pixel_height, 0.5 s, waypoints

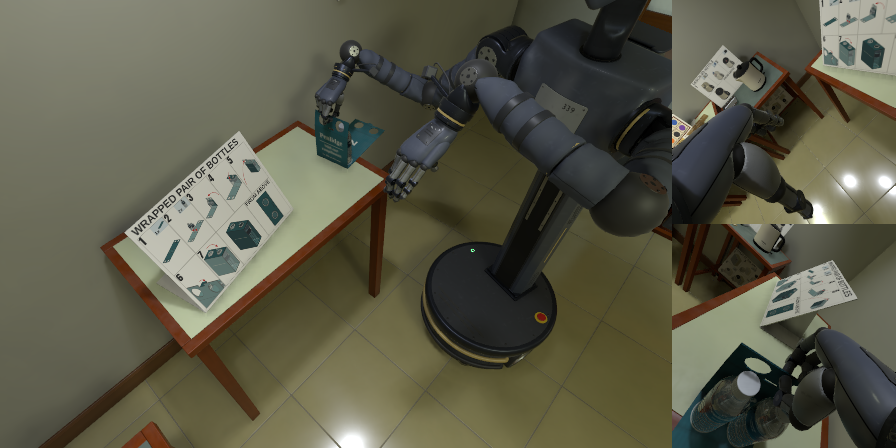R -54 816 1090, -13 98 -17, -57 -21 -79, 0, tips 18 41 104, 19 55 106, 6 45 63, -10 43 56, -22 42 51. L 131 599 600, 0 100 0, 86 0 51, 96, tips 15 12 123, 21 -106 124, 4 -106 125, -13 -107 122, -28 -104 102. Base. Camera 981, -4 78 63, 100 5 0

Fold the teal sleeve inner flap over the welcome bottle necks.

R333122150479500514501t501507497i501493497m500500500r500500500l501499501 L410177382 B500500500
